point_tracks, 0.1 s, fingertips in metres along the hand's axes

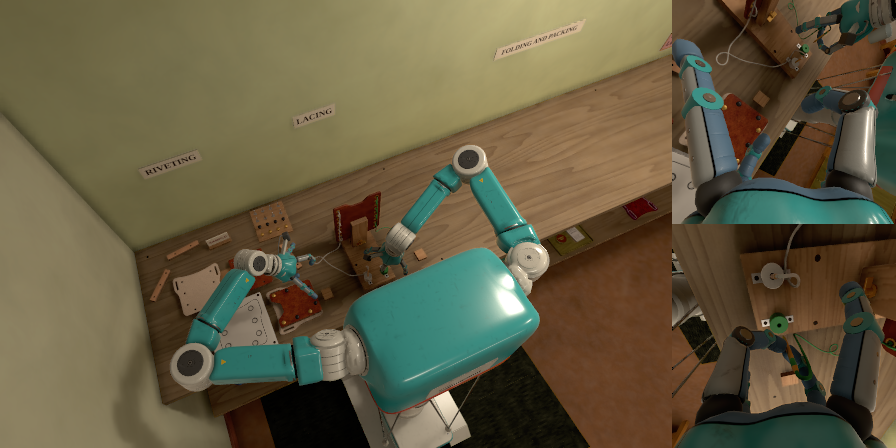R 170 131 1437, -10 43 90, 46 -78 42, 0, tips 0 -6 112, 75 0 121, 0 7 112, -75 0 122. L -93 139 1282, 63 17 76, 67 -62 -41, 50, tips 0 32 112, 93 0 111, 0 -32 112, -96 0 108. Base. Camera 1379, -5 -54 -84
0: (392.5, 248.3, 1.329)
1: (383.5, 263.8, 1.433)
2: (385.9, 259.0, 1.442)
3 thumb: (0.000, -0.006, 0.112)
4 index: (0.075, 0.000, 0.121)
5 middle: (0.000, 0.007, 0.112)
6 ring: (-0.075, 0.000, 0.122)
10: (275.7, 264.8, 1.190)
11: (312.1, 261.9, 1.267)
12: (297.3, 275.2, 1.296)
13 thumb: (0.000, 0.032, 0.112)
14 index: (0.093, 0.000, 0.111)
15 middle: (0.000, -0.032, 0.112)
16 ring: (-0.096, 0.000, 0.108)
base: (0.000, 0.000, 0.000)

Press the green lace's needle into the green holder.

0: (392.1, 249.0, 1.331)
1: (383.4, 264.4, 1.435)
2: (385.8, 259.6, 1.443)
3 thumb: (0.000, 0.006, 0.101)
5 middle: (0.000, -0.012, 0.095)
10: (276.0, 264.9, 1.191)
11: (312.3, 262.0, 1.268)
12: (297.5, 275.3, 1.297)
14 index: (0.096, 0.000, 0.108)
15 middle: (0.000, -0.032, 0.113)
16 ring: (-0.097, 0.000, 0.109)
